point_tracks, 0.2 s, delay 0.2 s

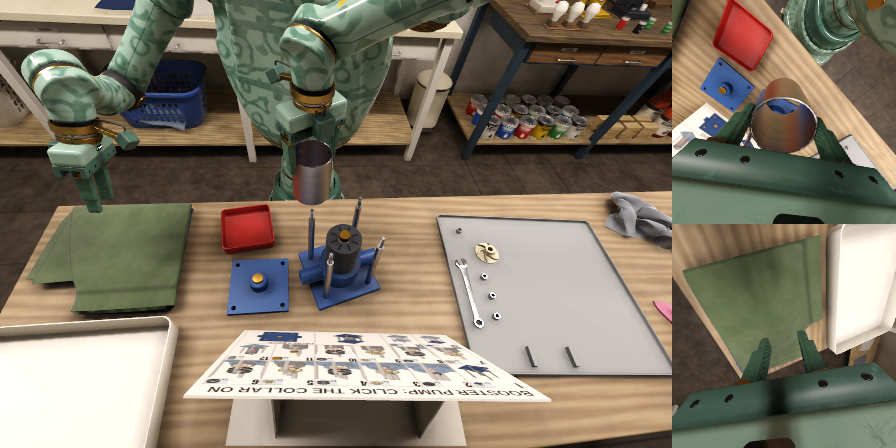R -451 -47 595, -15 82 56, 14 57 -81, 38. L -47 -125 595, -7 59 81, 81 -44 39, 79. Base. Camera 660, 8 -59 -81
0: (79.9, 137.7, 0.528)
1: (106.3, 191.1, 0.619)
2: (92.0, 206.6, 0.572)
10: (311.4, 101.0, 0.498)
11: (331.5, 148.7, 0.615)
12: (288.2, 167.0, 0.576)
base: (0.000, 0.000, 0.000)

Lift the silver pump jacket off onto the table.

0: (80.2, 137.9, 0.528)
1: (106.5, 191.3, 0.618)
2: (92.2, 206.8, 0.571)
10: (311.5, 150.6, 0.582)
11: (327.3, 185.0, 0.697)
12: (293.3, 201.2, 0.662)
